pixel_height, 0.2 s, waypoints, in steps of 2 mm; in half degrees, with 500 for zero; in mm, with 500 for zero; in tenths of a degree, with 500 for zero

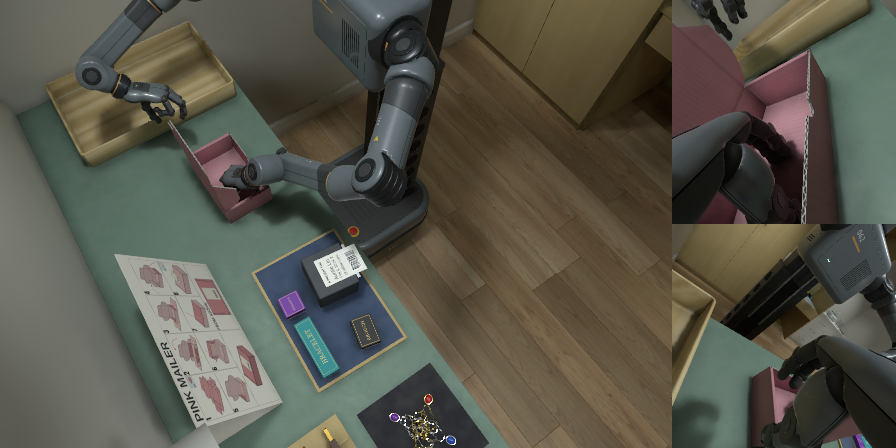R -472 1128 900, 22 96 -16, 97 -20 16, 54, tips 16 12 123, 27 82 125, 6 82 125, -13 40 67. L -275 1264 743, -1 100 0, 91 0 -42, 55, tips 17 -11 124, 27 -82 125, 6 -82 124, -13 -40 67. Base. Camera 2063, -1 90 45, 100 1 0

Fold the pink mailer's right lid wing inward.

R174123468500500500501t500500500i500500500m500500500r500500501 L244190394501500500485t501496500i500499500m500500501r500500500 B500500500
